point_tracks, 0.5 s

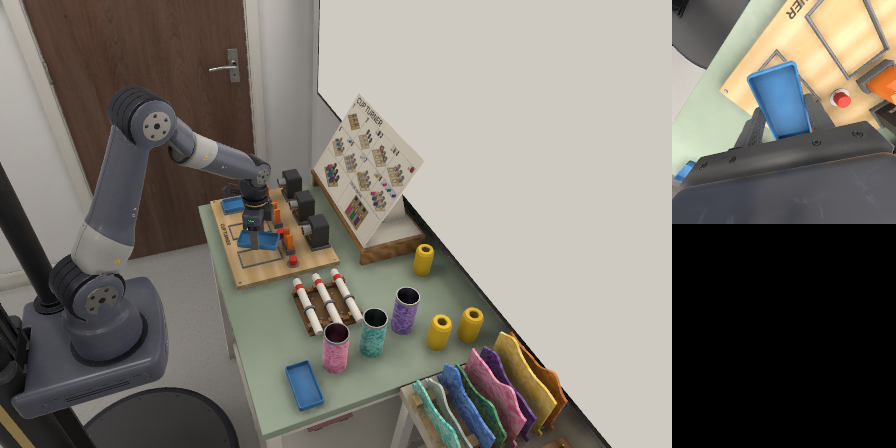R -218 38 1306, -5 77 64, 10 -64 77, 57. Base. Camera 977, 5 -76 -65
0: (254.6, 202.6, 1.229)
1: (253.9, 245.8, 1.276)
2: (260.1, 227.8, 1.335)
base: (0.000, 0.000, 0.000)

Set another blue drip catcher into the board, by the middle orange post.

0: (245.9, 184.4, 1.319)
1: (250.6, 224.2, 1.372)
2: (246.8, 210.3, 1.421)
